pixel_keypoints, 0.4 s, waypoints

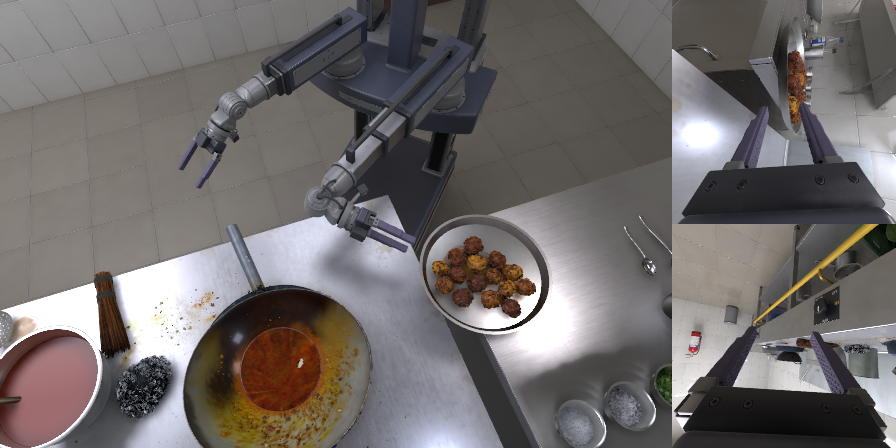R -425 -143 1305, -58 78 25, 68 62 -38, 80. L 171 48 1084, 91 42 1, 20 -39 -90, 46. Camera 1903, -4 -49 -87

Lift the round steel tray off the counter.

R376375500 L528499500576523501567537501
